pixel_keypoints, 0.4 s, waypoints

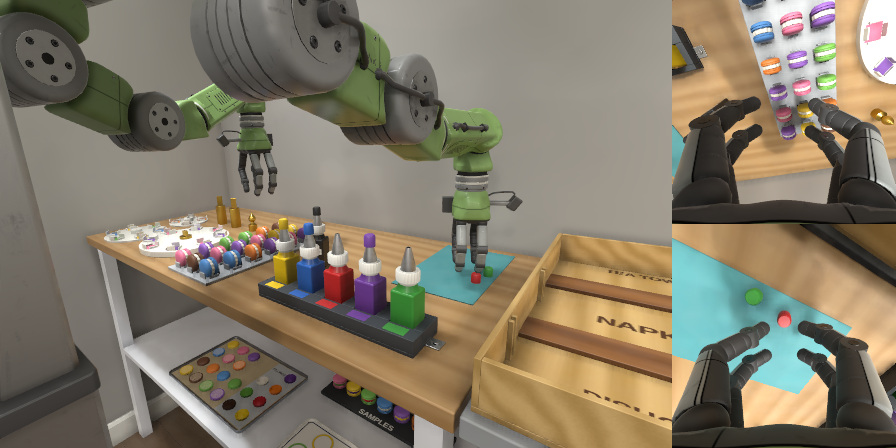R 269 76 707, 4 97 25, -23 25 -94, 31, tips 19 -23 146, 18 24 147, -18 24 146, -18 -24 146. L -200 -93 888, 4 97 25, -58 -18 79, 52, tips 19 34 146, 18 -34 146, -18 -34 146, -18 34 146. Base. Camera 1170, -4 -97 -25

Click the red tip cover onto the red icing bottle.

R631486509627565499630575518t500507500i500493500m500495500r500506500 L417374500416443503429447497t500501500i500500500m500500500r500501500 B500500500
